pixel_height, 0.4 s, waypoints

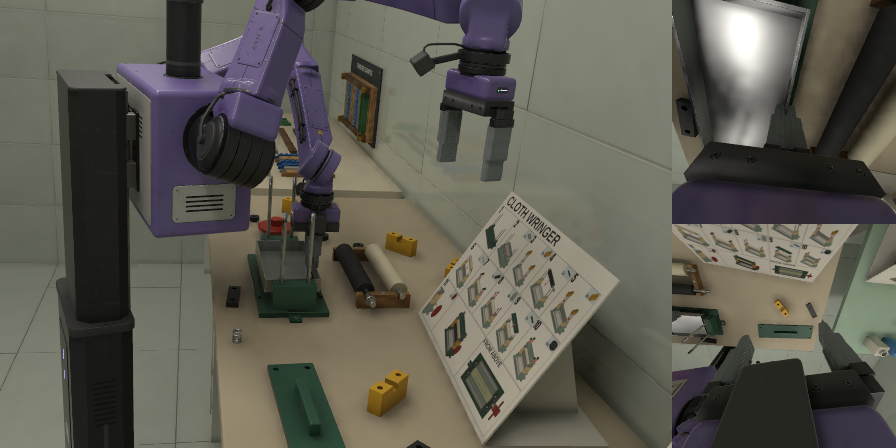R 203 217 954, 0 100 0, 44 0 -90, 94. L -5 549 1369, 0 100 0, 98 0 19, 2. Base. Camera 605, 3 32 95, 100 -8 0

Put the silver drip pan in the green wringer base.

R467161388 L310270034500500500498 B500500500
